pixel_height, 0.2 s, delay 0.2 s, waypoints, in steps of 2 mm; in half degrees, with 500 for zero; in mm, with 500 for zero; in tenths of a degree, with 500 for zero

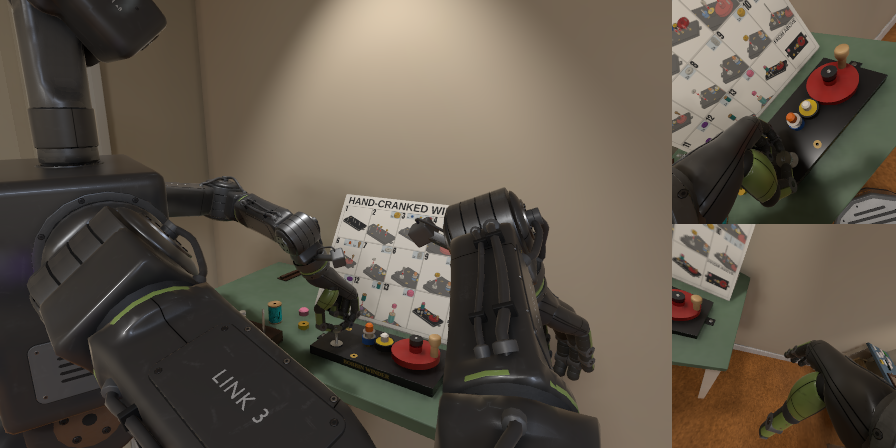R 214 297 440, -1 100 0, 84 1 54, 96, tips 15 -12 123, 21 106 124, 4 106 125, -13 107 122, -28 104 102. L -4 418 775, -11 98 -17, -77 -19 -61, 9, tips 18 -29 107, 18 -62 108, 6 -45 64, -10 -42 58, -22 -41 52. Base. Camera 1264, 0 24 97, 100 1 0

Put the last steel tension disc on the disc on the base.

R521376484501500499500t500500500i500500500r500500500l500500500 L335334420500500500491t500497497i501504498m500500500r500500500l501500500 B500500500
